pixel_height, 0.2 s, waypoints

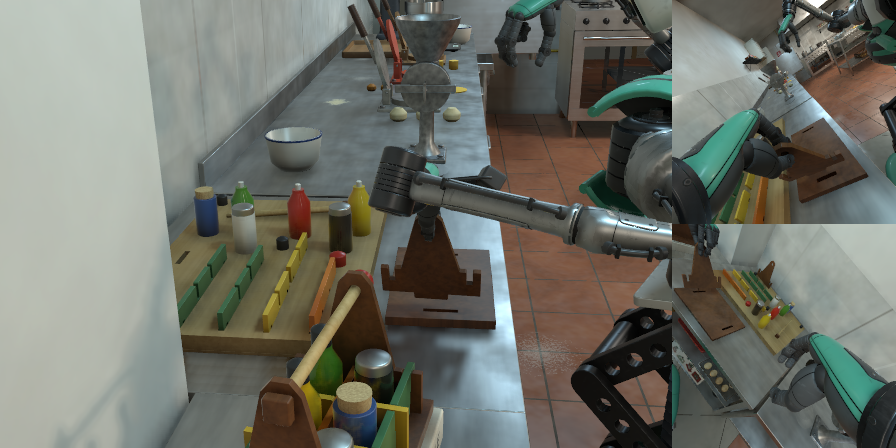R 346 238 1419, -7 100 -2, -97 -7 -24, 40, tips 15 19 124, 24 74 125, 6 75 125, -10 40 67, -21 39 60. L 115 380 958, 16 88 45, -10 46 -88, 3, tips 14 -34 124, 23 -51 126, 6 -53 125, -10 -43 56, -22 -41 51. Base. Camera 549, -1 36 93, 100 3 0

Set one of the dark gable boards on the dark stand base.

R524058311500500500501t500500500i500500500m500500500r500500499l500500500 L431231159500502500497t504482494i498511496m500507496r500500500l500500500 B500500500
